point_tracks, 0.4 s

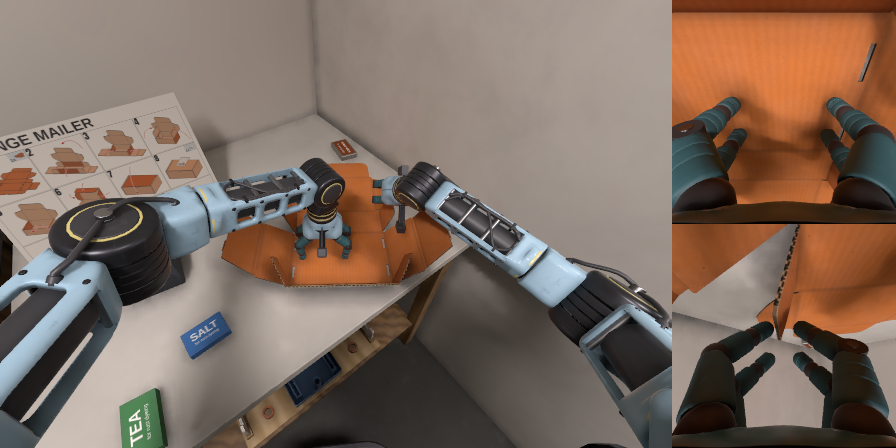R 136 -77 733, -6 -5 100, -100 -3 -7, 18, tips 19 -17 131, 19 17 131, -19 18 132, -19 -17 131. L -29 58 689, -1 59 81, -100 1 -1, 82, tips 19 49 132, 19 -50 131, -19 -49 131, -19 48 131. Base. Head -6 48. Camera 570, 0 -67 -74
0: (402.9, 189.5, 0.614)
1: (396.1, 192.8, 0.734)
2: (381.3, 192.2, 0.732)
3: (0.019, -0.017, 0.131)
4: (0.019, 0.017, 0.131)
5: (-0.019, 0.018, 0.132)
6: (-0.019, -0.017, 0.131)
10: (321.3, 216.5, 0.592)
11: (301.4, 247.5, 0.688)
12: (344.3, 247.0, 0.689)
13: (0.019, 0.049, 0.132)
14: (0.019, -0.050, 0.131)
15: (-0.019, -0.049, 0.131)
16: (-0.019, 0.048, 0.131)
base: (0.000, 0.000, 0.000)
head: (-0.099, 0.839)

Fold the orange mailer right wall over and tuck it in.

0: (398.5, 192.5, 0.623)
1: (389.9, 195.1, 0.743)
2: (381.7, 194.9, 0.742)
3: (0.019, -0.009, 0.131)
4: (0.019, 0.007, 0.131)
5: (-0.019, 0.008, 0.132)
6: (-0.019, -0.010, 0.131)
10: (320.6, 220.7, 0.600)
11: (304.4, 250.4, 0.697)
12: (340.6, 249.9, 0.698)
13: (0.019, 0.047, 0.132)
14: (0.019, -0.045, 0.132)
15: (-0.019, -0.048, 0.131)
head: (-0.100, 0.838)
